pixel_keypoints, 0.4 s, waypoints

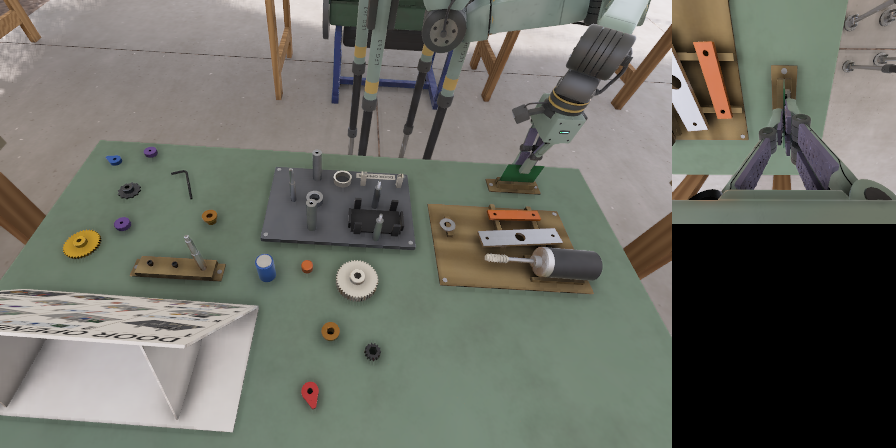R 417 -130 744, -4 60 80, 4 -80 60, 1. Base. Camera 1411, 4 -60 -80

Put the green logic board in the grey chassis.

R722329478692404483690398478
